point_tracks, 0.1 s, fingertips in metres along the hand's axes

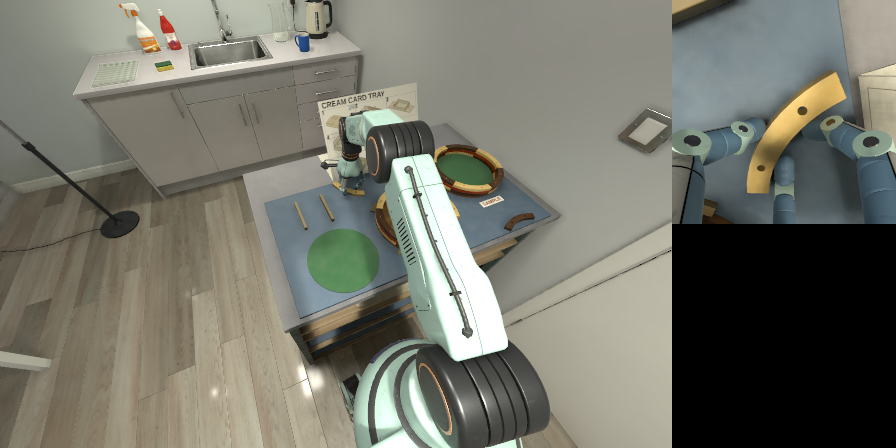R 48 -140 943, -1 61 80, 43 -72 55, 34, tips 0 -26 147, 22 13 147, -20 12 146. Base. Head -22 53. Camera 696, 0 -60 -80
0: (348.9, 162.3, 0.848)
1: (344.4, 191.5, 0.928)
2: (350.0, 182.7, 0.958)
3 thumb: (0.000, -0.026, 0.147)
4 index: (0.022, 0.013, 0.147)
5 middle: (-0.020, 0.012, 0.146)
base: (0.000, 0.000, 0.000)
head: (-0.384, 0.925)

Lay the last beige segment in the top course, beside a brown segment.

0: (348.8, 162.0, 0.847)
1: (344.7, 191.0, 0.929)
2: (349.8, 182.9, 0.956)
3 thumb: (0.000, -0.022, 0.146)
4 index: (0.020, 0.012, 0.145)
5 middle: (-0.019, 0.011, 0.145)
